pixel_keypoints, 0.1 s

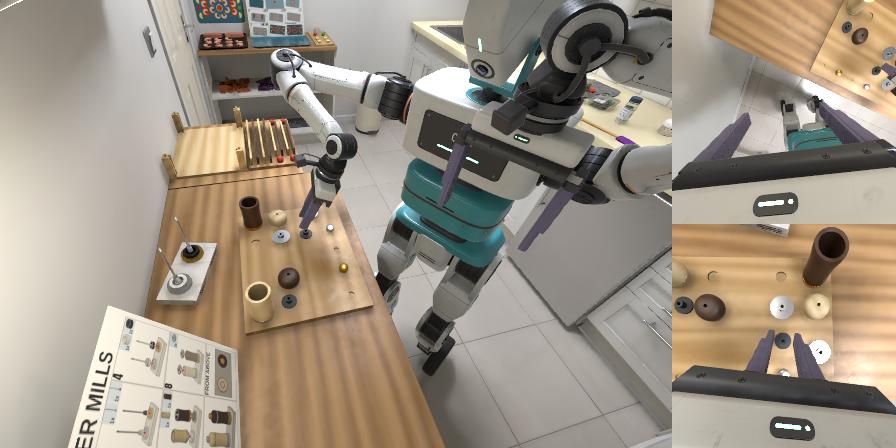R -93 -13 902, -41 67 62, -10 -71 70, 36. L 237 -9 496, -4 70 71, -73 -51 46, 128. Base. Camera 719, 4 -70 -71

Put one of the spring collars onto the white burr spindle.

R483449504 B500500500
